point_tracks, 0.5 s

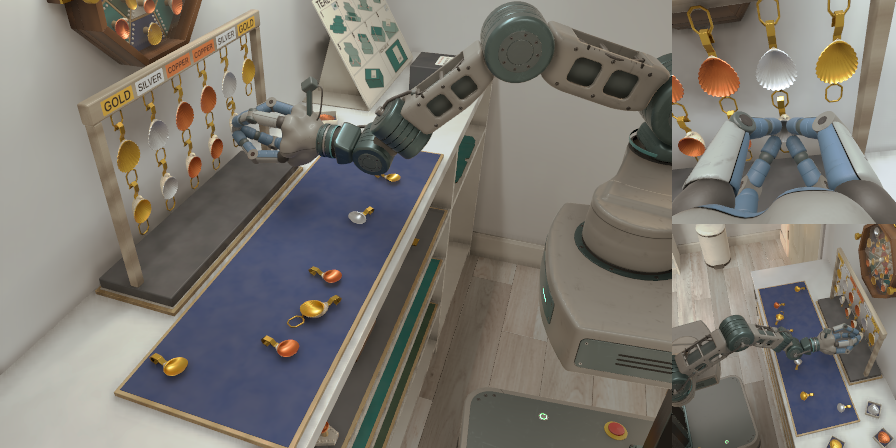R -171 -181 1106, -92 -20 33, 26 32 91, 16, tips 0 -18 157, 18 0 157, 0 17 157, -18 0 157. Base. Camera 631, -2 -82 -57
0: (301.7, 135.5, 1.067)
1: (239.8, 121.6, 1.090)
2: (247.4, 130.5, 1.123)
3: (0.000, -0.018, 0.157)
4: (0.018, 0.000, 0.157)
5: (0.000, 0.017, 0.157)
6: (-0.018, 0.000, 0.157)
base: (0.000, 0.000, 0.000)

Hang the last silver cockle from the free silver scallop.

0: (300.9, 141.3, 1.075)
1: (241.1, 129.1, 1.104)
2: (245.6, 134.3, 1.124)
3: (0.000, -0.011, 0.154)
4: (0.006, 0.000, 0.152)
5: (0.000, 0.007, 0.152)
6: (-0.006, 0.000, 0.151)
